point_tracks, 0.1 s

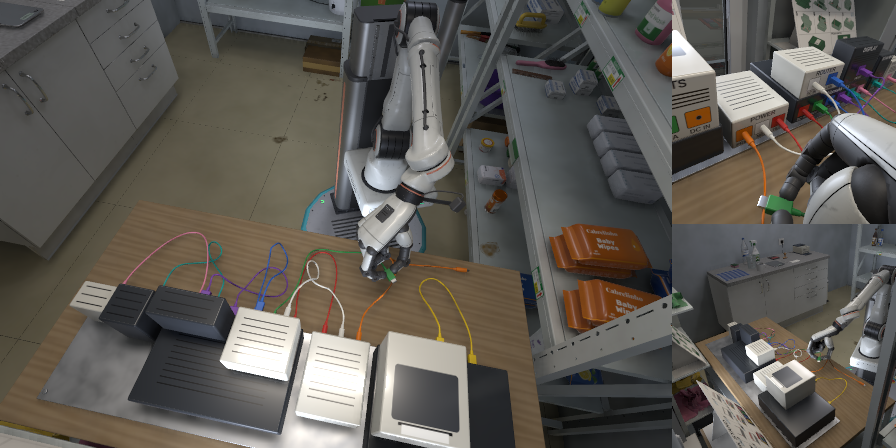R 126 124 805, 15 82 56, -91 33 -25, 2, tips 24 50 154, 25 82 157, 9 64 89, -14 61 80, -31 60 72. Base. Camera 810, 5 -57 -82
0: (383.5, 234.7, 0.739)
1: (390.6, 272.4, 0.808)
2: (382.7, 275.8, 0.803)
3: (0.024, 0.050, 0.154)
4: (0.025, 0.082, 0.157)
5: (0.009, 0.064, 0.089)
6: (-0.014, 0.061, 0.080)
7: (-0.031, 0.060, 0.072)
base: (0.000, 0.000, 0.000)

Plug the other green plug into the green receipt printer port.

0: (394.7, 237.4, 0.728)
1: (398.3, 276.8, 0.795)
2: (390.5, 278.7, 0.792)
3: (0.028, 0.077, 0.139)
4: (0.032, 0.056, 0.140)
5: (0.009, 0.063, 0.089)
6: (-0.014, 0.062, 0.079)
7: (-0.031, 0.060, 0.073)
